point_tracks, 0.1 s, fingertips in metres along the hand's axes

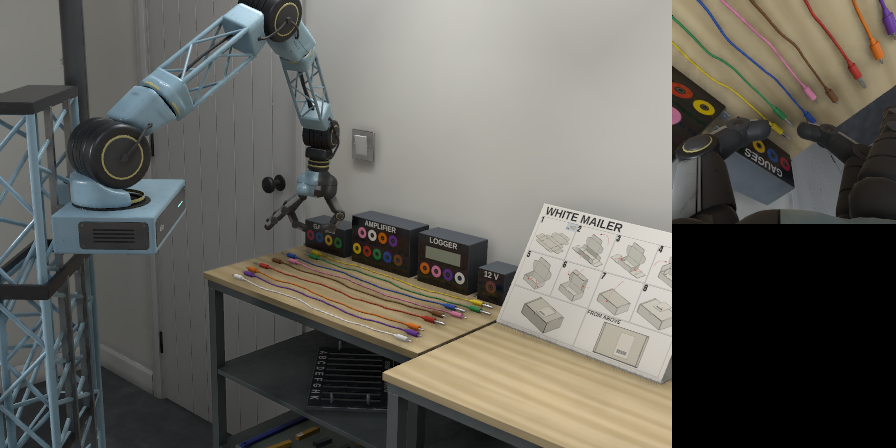R -64 19 2470, -8 96 26, -100 -8 -1, 32, tips 0 -29 158, 30 125 157, 0 27 160, -30 125 157. Base. Camera 757, 1 -97 -26
0: (315.6, 188.2, 2.438)
1: (321.6, 230.5, 2.470)
2: (303.1, 229.0, 2.470)
3 thumb: (0.000, -0.029, 0.158)
4 index: (0.030, 0.125, 0.157)
5 middle: (0.000, 0.027, 0.160)
6 ring: (-0.030, 0.125, 0.157)
base: (0.000, 0.000, 0.000)

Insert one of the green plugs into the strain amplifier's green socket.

0: (315.3, 190.1, 2.447)
1: (321.4, 232.3, 2.480)
2: (302.8, 230.8, 2.478)
3 thumb: (0.000, -0.028, 0.158)
